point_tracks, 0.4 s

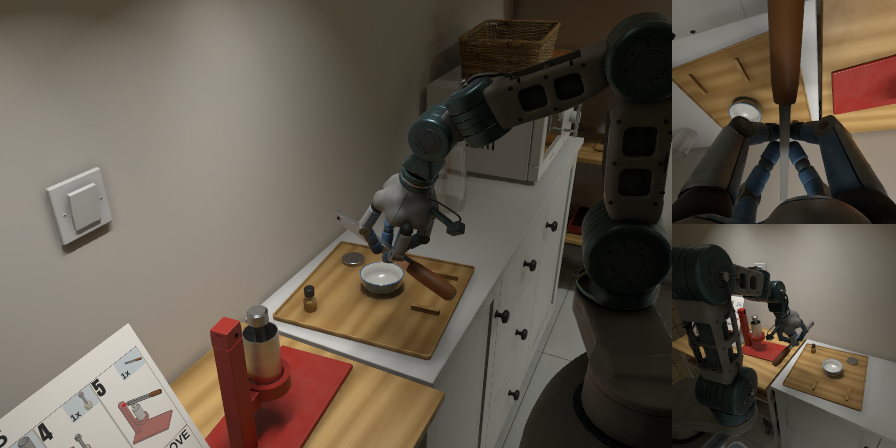R 93 42 1073, -22 69 69, -98 -14 -17, 15, tips 0 -16 157, 18 0 157, 0 18 156, -16 0 156. Camera 740, -4 -89 -46
0: (407.3, 198.6, 0.990)
1: (396.2, 247.9, 1.076)
2: (377.7, 245.2, 1.070)
3: (0.000, -0.016, 0.157)
4: (0.018, 0.000, 0.157)
5: (0.000, 0.018, 0.156)
6: (-0.016, 0.000, 0.156)

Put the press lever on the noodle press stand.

0: (395.0, 187.3, 0.955)
1: (378.2, 238.8, 1.038)
2: (367.9, 239.5, 1.030)
3: (0.000, 0.011, 0.139)
4: (-0.022, 0.000, 0.125)
5: (0.000, -0.022, 0.126)
6: (0.021, 0.000, 0.128)
